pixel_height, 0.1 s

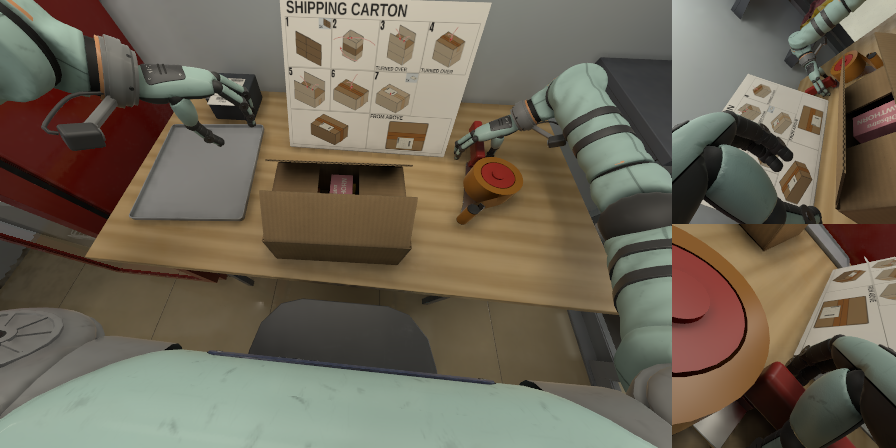R 352 459 420, 0 100 0, -99 0 15, 61, tips 13 -2 105, 17 74 105, 4 69 105. L -161 243 281, 23 97 13, -84 26 -48, 44, tips 13 -11 104, 18 -68 105, 3 -68 105. Base. Camera 472, -1 90 44, 100 1 0

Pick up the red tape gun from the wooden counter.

R471155012500500500498t500500500i500500500m500499500 L232128228500500500499t500501500i500501500m500500501 B500500500
